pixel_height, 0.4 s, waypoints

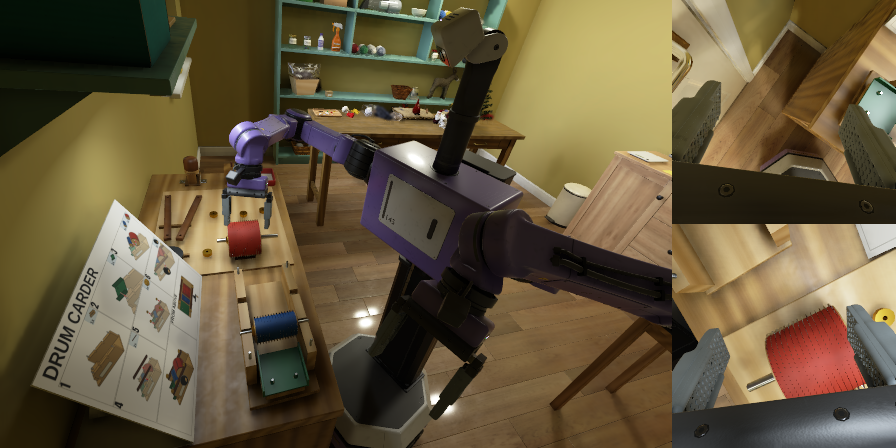R -171 531 709, 1 95 -31, -100 1 -1, 94. L 147 403 236, -37 87 -33, -67 0 74, 94. Base. Camera 698, 7 58 81, 99 -13 0

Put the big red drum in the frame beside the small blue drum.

R239207160493461487500 L406374295 B500500500
